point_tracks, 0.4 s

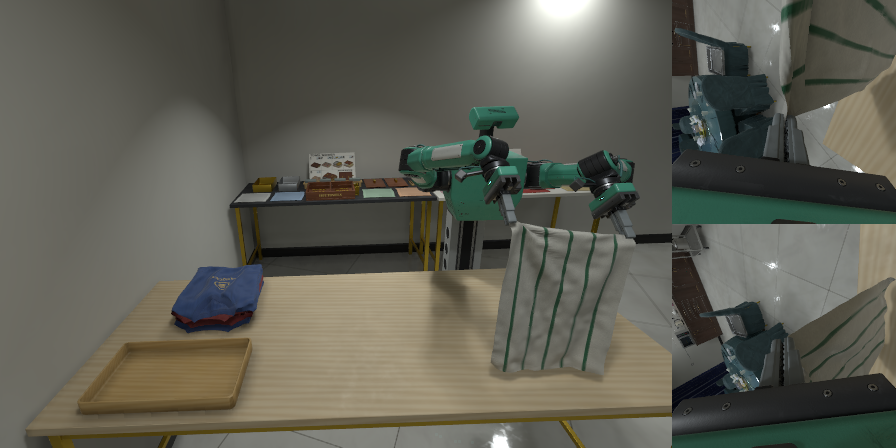R 426 -11 874, 4 90 -44, 1 44 90, 2. L 732 27 898, 5 90 -44, 1 44 90, 3. Base. Camera 797, -3 -94 -35
0: (497.1, 177.2, 0.927)
1: (511.0, 216.4, 0.864)
2: (507.1, 220.5, 0.884)
10: (607.9, 192.9, 0.952)
11: (623.1, 235.6, 0.908)
12: (629.6, 231.9, 0.888)
base: (0.000, 0.000, 0.000)

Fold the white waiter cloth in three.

0: (497.2, 176.9, 0.927)
1: (510.8, 216.3, 0.865)
2: (507.3, 220.0, 0.883)
10: (607.8, 192.6, 0.952)
11: (623.3, 235.2, 0.908)
12: (629.2, 231.8, 0.890)
